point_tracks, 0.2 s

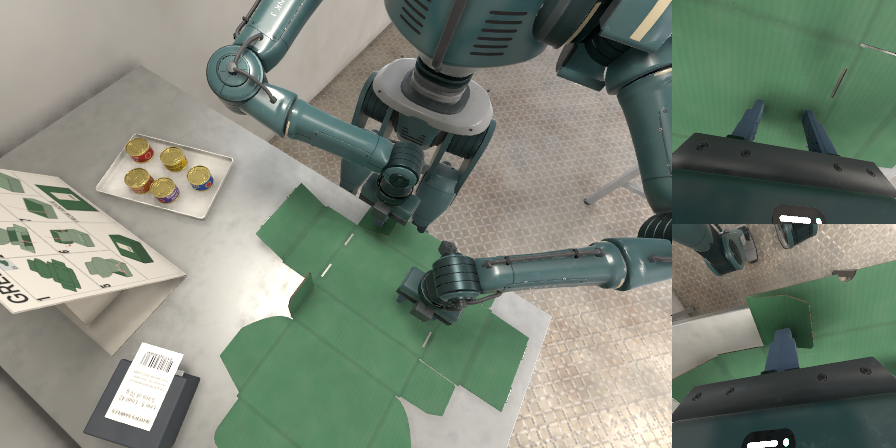R 101 -9 717, -6 43 90, 83 53 -20, 0. L 167 173 657, -7 44 90, 83 53 -20, 55. Base. Camera 670, 6 -43 -90
0: (390.7, 191.7, 0.609)
1: (375.3, 216.8, 0.719)
2: (382.7, 221.3, 0.715)
10: (434.3, 291.5, 0.550)
11: (430.1, 315.8, 0.650)
12: (398.9, 295.1, 0.665)
base: (0.000, 0.000, 0.000)

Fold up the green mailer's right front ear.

0: (390.7, 197.1, 0.618)
1: (375.7, 221.1, 0.728)
2: (383.2, 225.7, 0.724)
10: (431.9, 293.3, 0.562)
11: (428.4, 316.8, 0.663)
12: (397.4, 296.5, 0.677)
